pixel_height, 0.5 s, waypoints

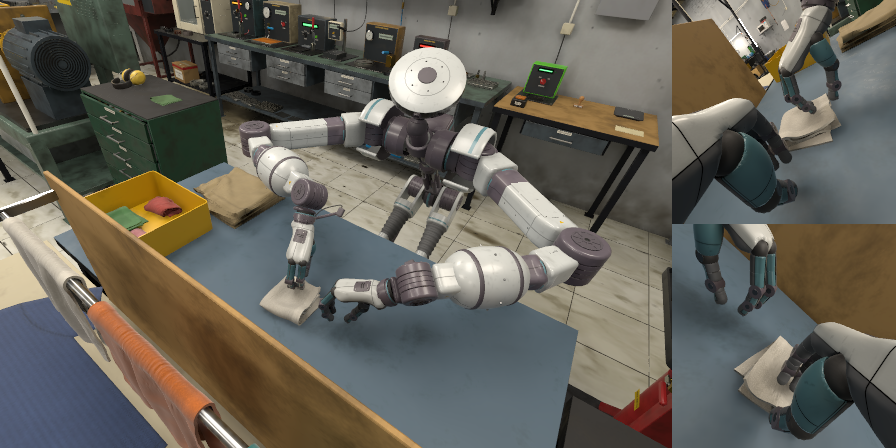R -62 774 734, -1 100 -5, -28 -5 -96, 33, tips 21 31 153, 30 85 154, 6 85 154. L 53 760 594, -24 97 6, 95 24 -20, 25, tips 21 -36 153, 30 -80 155, 6 -81 154. Base. Camera 825, 3 61 79, 100 -5 0

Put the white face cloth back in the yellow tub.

R301272078506500498510t500494500i500505500m500505500 Lt500500500i500500500m500500500 B500500500
